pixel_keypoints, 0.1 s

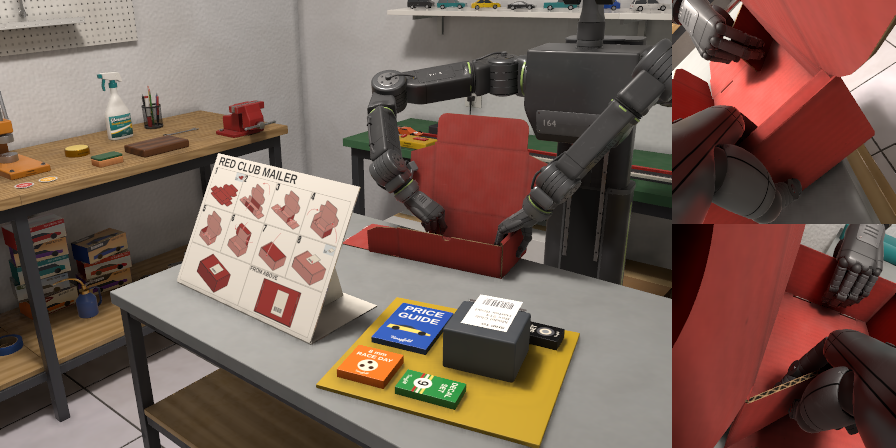R 248 18 1667, 26 77 58, 72 24 -65, 0, tips -3 45 98, 17 34 101, 6 46 105, -9 36 47, -18 36 42. L 404 66 1519, 10 94 32, 84 9 -54, 4, tips 13 -35 102, 14 -50 104, 4 -51 103, -10 -51 101, -24 -53 92. Base. Camera 645, -4 -93 -36

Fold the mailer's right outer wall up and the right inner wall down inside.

R590451502596508502603511502t523529481i498489493m497481488r500500500l500500500 L675470500680545501673545499t505472483i503518492m501506497r500503499l500500500 B500500500
